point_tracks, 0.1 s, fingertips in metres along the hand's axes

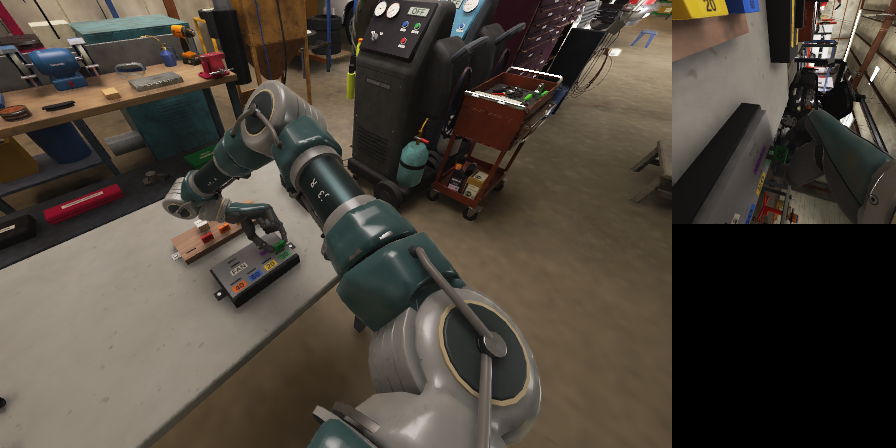R -149 47 621, 58 81 10, 70 -55 45, 14, tips 16 27 124, 15 67 126, 7 44 65, -10 42 58, -22 41 52. Base. Camera 549, 0 -69 -72
0: (246.5, 202.7, 0.610)
1: (270.1, 245.9, 0.614)
2: (281.2, 237.9, 0.629)
3 thumb: (0.016, 0.027, 0.124)
4 index: (0.015, 0.067, 0.126)
5 middle: (0.007, 0.044, 0.065)
6 ring: (-0.010, 0.042, 0.058)
7 little: (-0.022, 0.041, 0.052)
base: (0.000, 0.000, 0.000)

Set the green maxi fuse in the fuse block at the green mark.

0: (246.5, 202.7, 0.610)
1: (269.8, 246.1, 0.613)
2: (281.5, 237.7, 0.629)
3 thumb: (0.016, 0.025, 0.124)
4 index: (0.015, 0.069, 0.126)
5 middle: (0.007, 0.044, 0.066)
6 ring: (-0.010, 0.041, 0.058)
7 little: (-0.022, 0.040, 0.053)
